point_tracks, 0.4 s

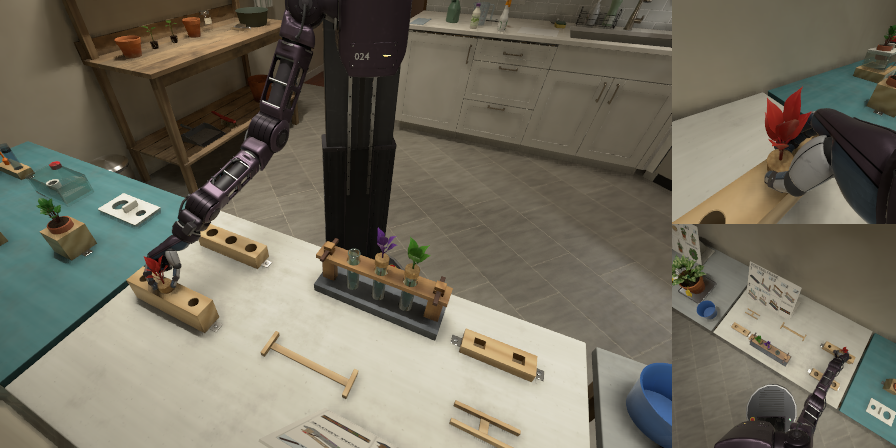R -401 139 805, 4 100 6, -100 5 -5, 26, tips 13 19 104, 20 57 105, 6 59 105, -8 34 52, -17 33 47. Base. Camera 724, 0 -75 -66
0: (159.6, 231.5, 0.798)
1: (173.4, 282.2, 0.806)
2: (153.2, 283.3, 0.804)
3: (0.013, 0.019, 0.104)
4: (0.020, 0.057, 0.105)
5: (0.006, 0.059, 0.105)
6: (-0.008, 0.034, 0.052)
7: (-0.017, 0.033, 0.047)
base: (0.000, 0.000, 0.000)

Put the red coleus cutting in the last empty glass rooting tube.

0: (153.0, 217.0, 0.770)
1: (164.2, 269.9, 0.778)
2: (149.8, 270.6, 0.776)
3: (0.013, 0.026, 0.103)
4: (0.019, 0.052, 0.104)
5: (0.005, 0.056, 0.104)
6: (-0.008, 0.034, 0.050)
7: (-0.017, 0.033, 0.045)
